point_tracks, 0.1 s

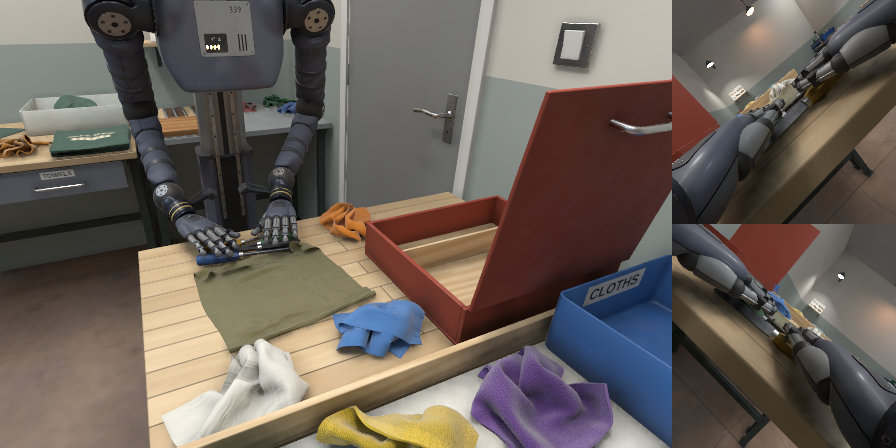R -281 90 985, 35 93 7, 61 -17 -78, 28, tips 55 104 74, 27 144 97, 4 150 106, -17 145 97, -40 123 85. L -154 67 1030, 3 100 -6, -7 6 100, 29, tips 55 -104 75, 26 -142 99, 4 -153 102, -18 -145 97, -40 -123 85. Base. Camera 1304, 1 -89 -46
0: (198.8, 214.0, 0.976)
1: (214.0, 261.7, 1.004)
2: (221.7, 259.8, 0.967)
3: (0.055, 0.104, 0.074)
4: (0.027, 0.144, 0.097)
5: (0.004, 0.150, 0.106)
6: (-0.017, 0.145, 0.097)
7: (-0.040, 0.123, 0.085)
10: (272.4, 202.1, 1.037)
11: (274.1, 249.7, 1.054)
12: (272.6, 249.9, 1.006)
13: (0.055, -0.104, 0.075)
14: (0.026, -0.142, 0.099)
15: (0.004, -0.153, 0.102)
16: (-0.018, -0.145, 0.097)
17: (-0.040, -0.123, 0.085)
base: (0.000, 0.000, 0.000)

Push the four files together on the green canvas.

0: (198.9, 214.8, 0.978)
1: (214.1, 262.4, 1.005)
2: (221.8, 260.5, 0.968)
5: (0.004, 0.153, 0.102)
7: (-0.040, 0.122, 0.086)
10: (272.5, 202.5, 1.037)
11: (274.2, 250.1, 1.055)
12: (272.6, 250.2, 1.006)
14: (0.027, -0.145, 0.096)
17: (-0.041, -0.122, 0.086)
